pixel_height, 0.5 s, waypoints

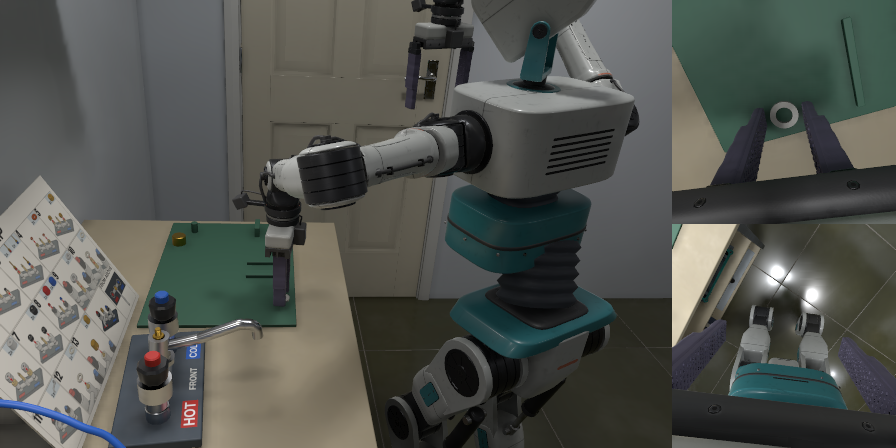R 243 323 1299, 0 100 0, 86 0 51, 128. L -73 662 998, 0 100 0, 6 0 100, 41. Base. Camera 685, 3 45 89, 100 -6 0

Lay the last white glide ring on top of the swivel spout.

R434099362 L281293019500500500459
